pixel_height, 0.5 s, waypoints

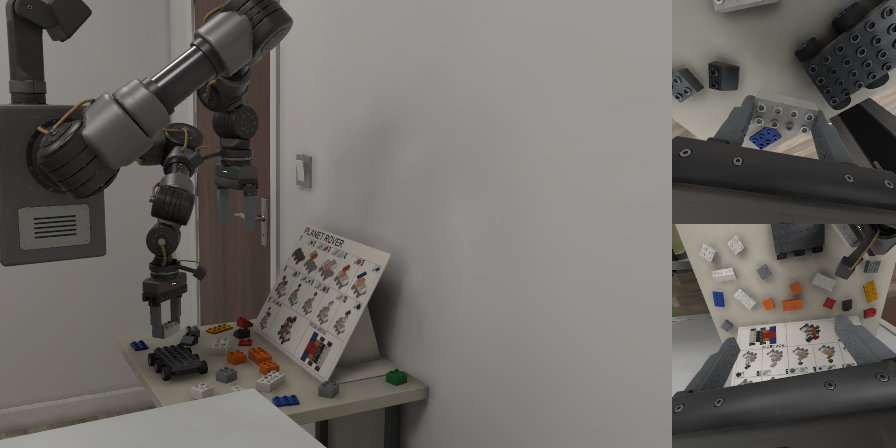R -207 245 1503, 0 100 0, -57 0 82, 110. L -382 507 1587, 0 100 0, -36 0 -93, 63. Base. Camera 571, 0 16 99, 100 -1 0

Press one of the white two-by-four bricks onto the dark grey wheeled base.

R235220326 L168327073500543500489 B500500500
